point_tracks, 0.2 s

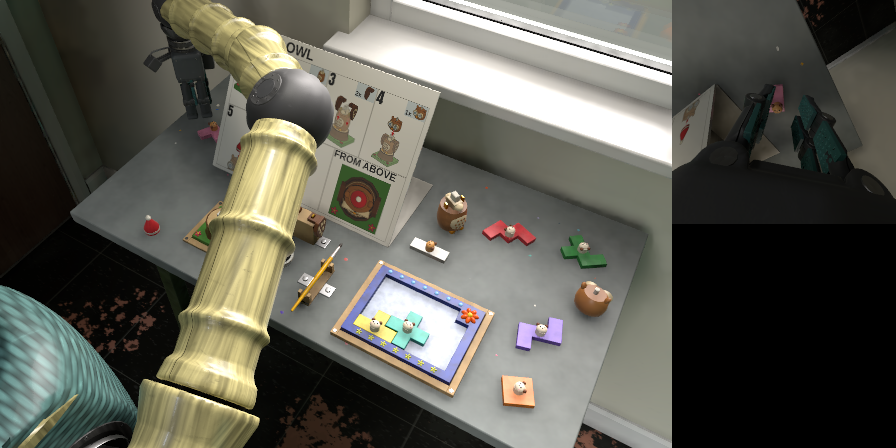R -291 -255 1336, 1 65 76, -15 -75 64, 34. Base. Camera 1709, 0 -65 -76
0: (187.5, 55.3, 1.245)
1: (198.4, 111.3, 1.319)
2: (198.2, 95.4, 1.354)
base: (0.000, 0.000, 0.000)

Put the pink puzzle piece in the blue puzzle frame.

0: (190.0, 62.0, 1.255)
1: (200.8, 117.2, 1.329)
2: (200.3, 101.3, 1.364)
